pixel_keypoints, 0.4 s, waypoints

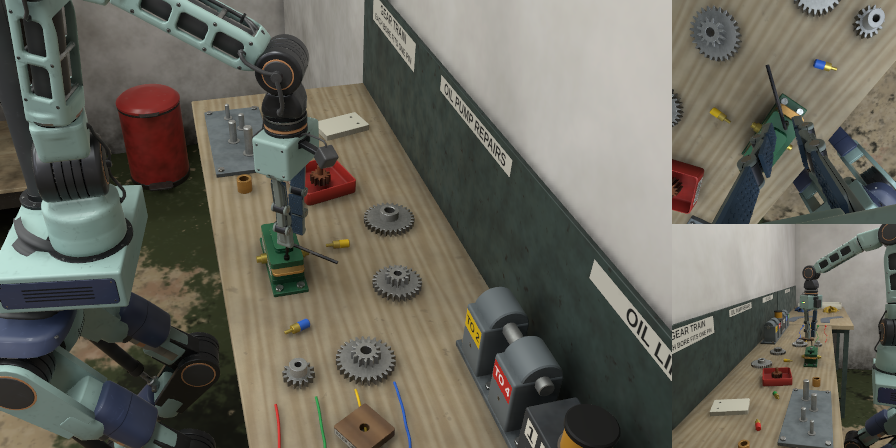R -72 7 1155, 1 80 60, -46 53 -71, 26. Base. Camera 814, 0 -80 -60

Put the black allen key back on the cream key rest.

R449466449474503475460540489 B500500500
